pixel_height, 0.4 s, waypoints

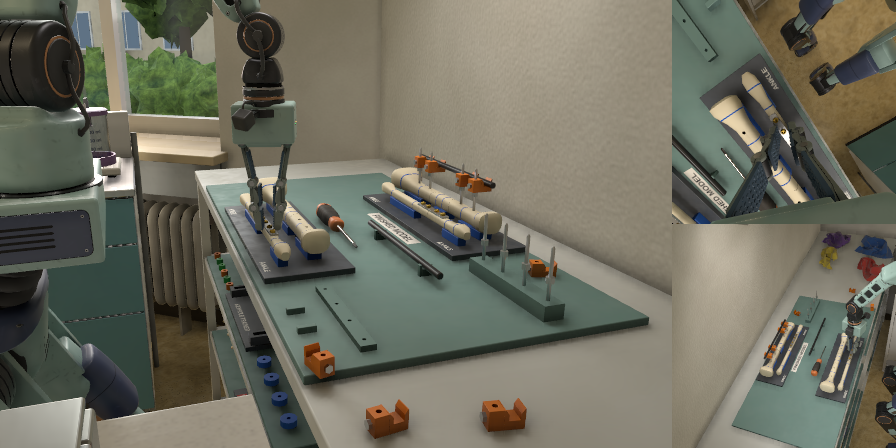R -110 278 950, 0 100 0, -100 0 0, 16. Base. Camera 357, 0 29 96, 100 0 0

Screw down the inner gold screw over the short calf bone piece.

R267216078500393500492 B501499500
